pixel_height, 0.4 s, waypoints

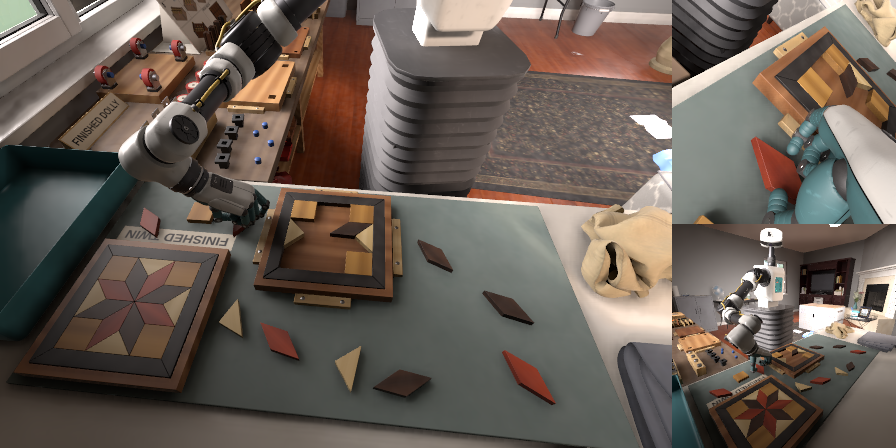R -191 522 438, -1 100 1, 99 1 12, 22, tips 16 21 107, 17 73 108, 6 43 74, -10 40 66, -21 39 60. Base. Camera 538, 1 77 64, 100 -1 0

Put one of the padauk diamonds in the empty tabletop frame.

R242220012500501499493t501505500i500495500m500500500r500500500l500500500 B500500500
